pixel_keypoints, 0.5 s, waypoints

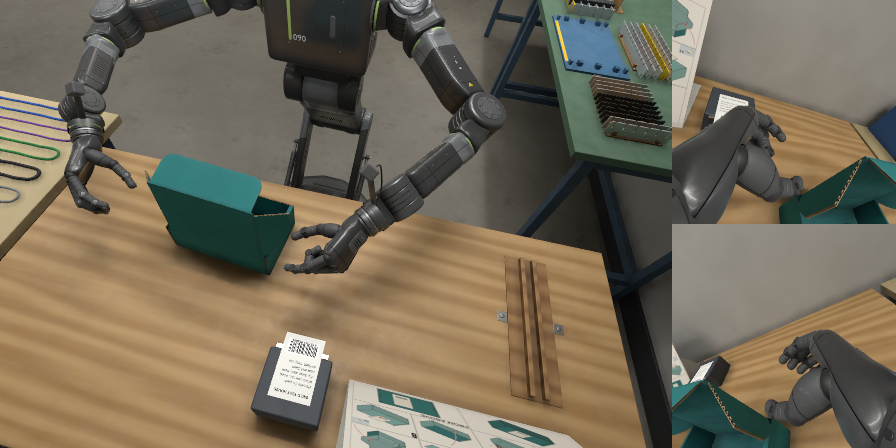R -447 -61 733, 76 64 11, -51 69 -52, 52, tips 15 14 124, 21 80 126, 4 80 125, -12 80 122, -27 83 109. L -78 52 678, -92 13 37, 12 -81 57, 34, tips 15 -13 125, 15 -80 126, 6 -44 74, -10 -40 66, -21 -39 59. Base. Camera 762, 5 -57 -82

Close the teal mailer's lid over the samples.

R250394504313433510284470505t500500500i500501500m500501500r500502500l500501500 L503508527449500527443538523t500501500i500500500m500500500r500500500l500500500 B500500500
